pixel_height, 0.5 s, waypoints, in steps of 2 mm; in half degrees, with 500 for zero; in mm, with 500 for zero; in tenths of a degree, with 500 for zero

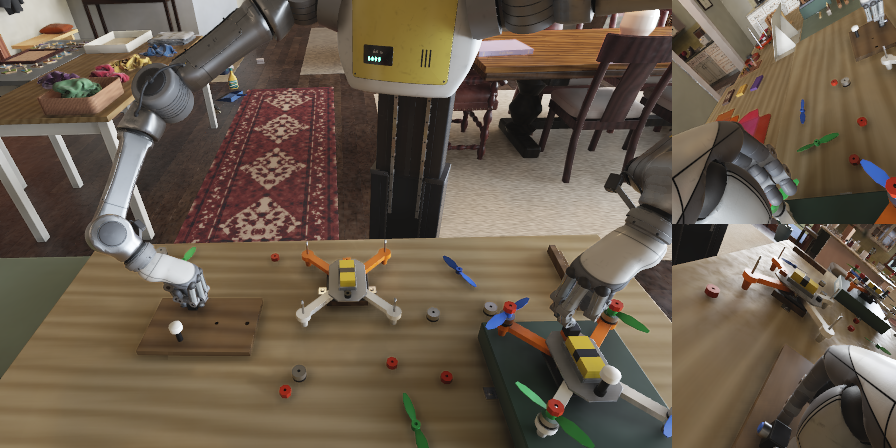R -345 678 636, 0 100 0, 100 0 -5, 10, tips 16 33 134, 16 71 135, 7 47 81, -11 43 71. L 360 493 431, 0 100 -1, 88 0 47, 31, tips 15 -27 134, 25 -74 135, 7 -74 135, -11 -44 71. Base. Camera 1532, -2 59 80, 100 3 0

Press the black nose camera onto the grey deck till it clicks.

R191301427500500500490t503524491i503476492m500500497r500500498 L575308520t500501500i500501500m500499500r500500499 B500500500
